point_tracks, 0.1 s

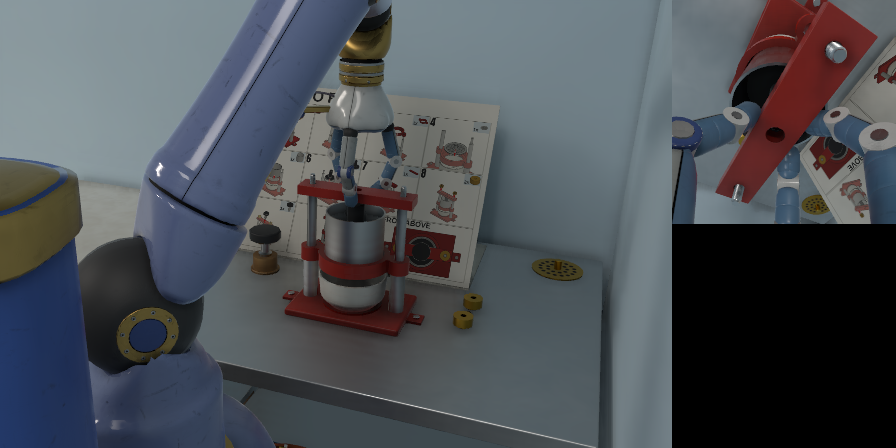R 31 -48 1010, -2 93 36, 34 -33 88, 33, tips 0 -27 148, 17 15 146, -18 15 147. Base. Camera 510, 3 -93 -37
0: (359.5, 103.3, 0.967)
1: (350.8, 194.3, 0.987)
2: (362.8, 183.3, 1.033)
3: (0.000, -0.027, 0.148)
4: (0.017, 0.015, 0.146)
5: (-0.018, 0.015, 0.147)
base: (0.000, 0.000, 0.000)

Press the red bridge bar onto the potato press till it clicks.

0: (359.6, 106.3, 0.969)
1: (352.4, 195.6, 0.995)
2: (361.1, 187.6, 1.029)
3: (0.000, -0.014, 0.144)
4: (0.020, 0.002, 0.147)
5: (-0.019, 0.001, 0.146)
